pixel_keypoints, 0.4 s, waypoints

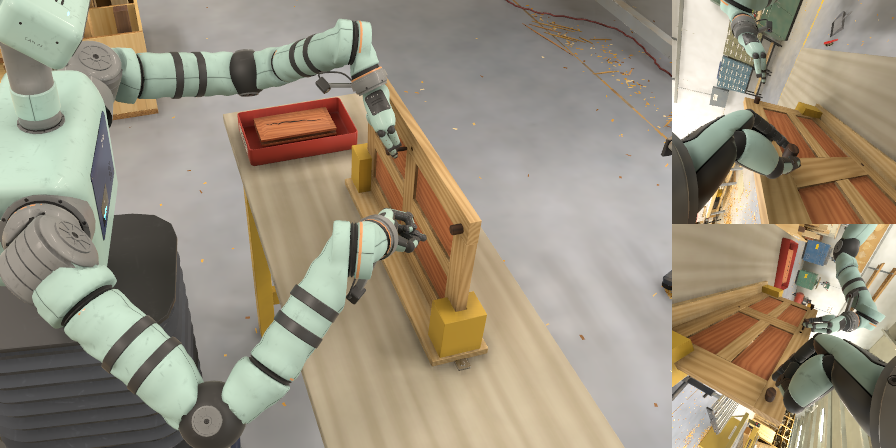R 135 19 1159, 83 21 51, -27 -64 71, 0, tips 18 37 68, 15 39 104, 5 37 62. L 101 -135 1327, 33 63 70, -28 -64 71, 5, tips 13 -27 104, 13 -50 105, 6 -38 53. Base. Camera 1075, 0 -75 -67

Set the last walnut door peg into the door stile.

R523491499586523500582511500t500500500i499502500m500499500 L536317501554385500558393503t501489496i502511496m500501501 B500500500
